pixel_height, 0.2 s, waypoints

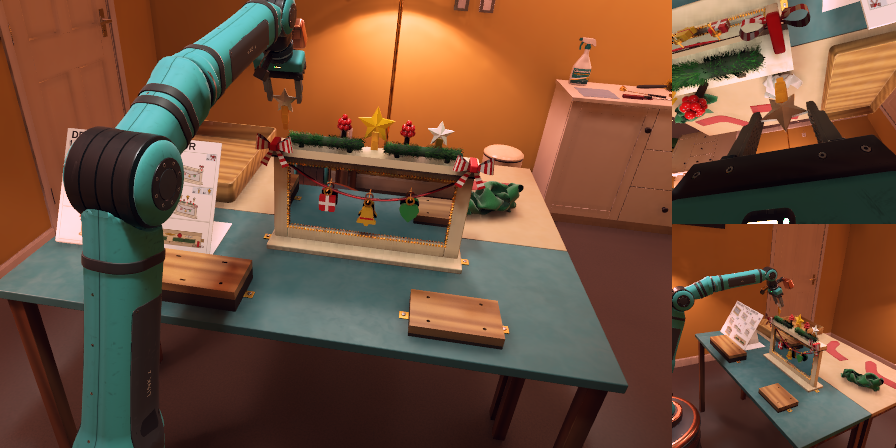R -107 341 1204, 7 89 45, -99 1 14, 61. Base. Camera 739, 3 50 87, 100 -5 0

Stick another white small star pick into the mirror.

R307099393494501502490 B500500500
